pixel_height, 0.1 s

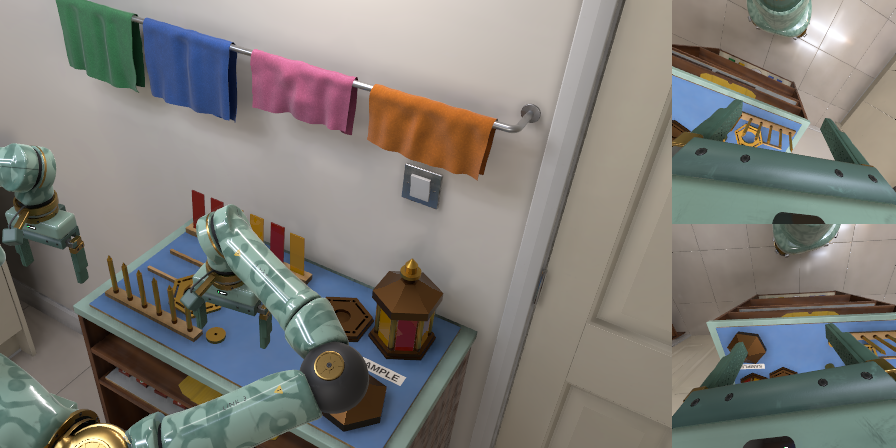R -145 848 825, 0 100 0, -94 0 35, 110. L -479 814 937, 0 100 0, -94 0 35, 110. Base. Camera 1119, 2 60 80, 100 -4 0

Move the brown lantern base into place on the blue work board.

R232329270500500500500 L054266304 B506496497
